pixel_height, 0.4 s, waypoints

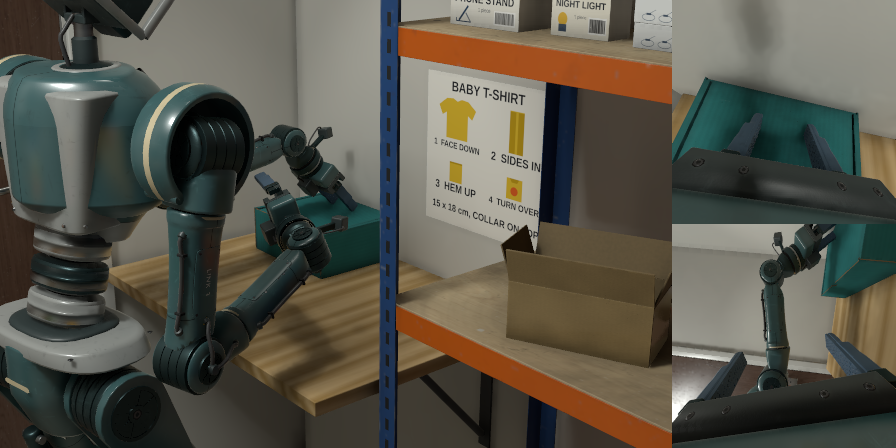R -123 547 1763, -35 -8 93, 27 95 18, 110. L 5 642 2103, 53 75 40, 61 0 -79, 59. Base. Camera 754, 0 31 95, 100 1 0

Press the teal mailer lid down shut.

L341201109 B500500500
